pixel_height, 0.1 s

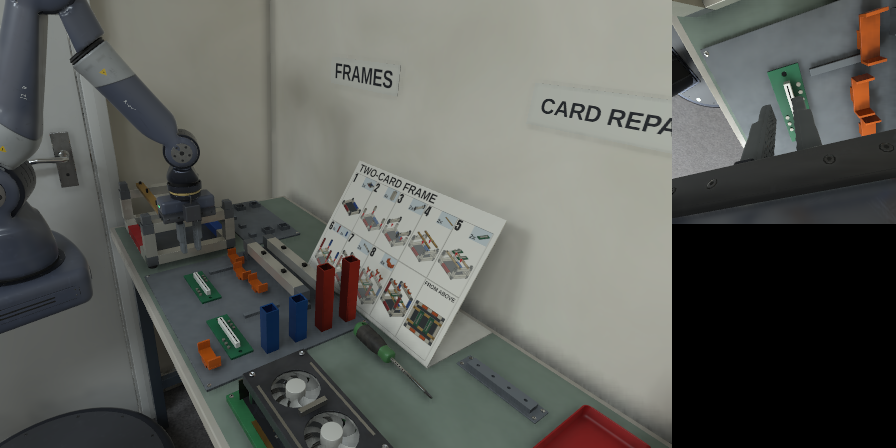R -306 456 860, 0 100 0, 82 0 57, 20. Base. Camera 547, 2 41 91, 100 -5 0

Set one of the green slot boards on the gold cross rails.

R197262060500500499499
